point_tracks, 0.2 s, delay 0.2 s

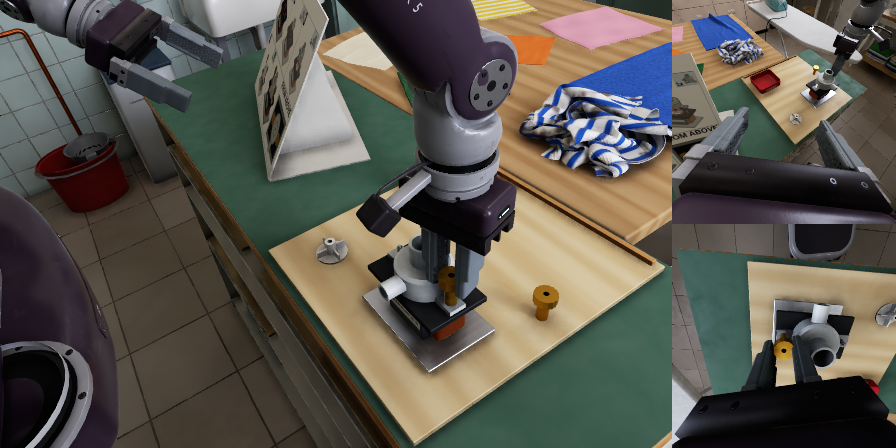R 120 52 513, 13 75 65, -71 -39 59, 26. L -179 -190 635, 89 43 18, -21 72 -66, 94. Base. Camera 1393, -14 -75 -65
0: (454.5, 180.4, 0.435)
1: (469.9, 283.5, 0.499)
2: (432.7, 263.9, 0.526)
10: (105.5, 28.8, 0.613)
11: (177.1, 99.9, 0.597)
12: (212.6, 53.2, 0.672)
base: (0.000, 0.000, 0.000)

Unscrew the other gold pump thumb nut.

0: (455.1, 179.7, 0.435)
1: (460.8, 270.7, 0.514)
2: (441.8, 274.4, 0.513)
10: (106.1, 28.8, 0.614)
11: (177.7, 99.9, 0.598)
12: (213.1, 53.2, 0.673)
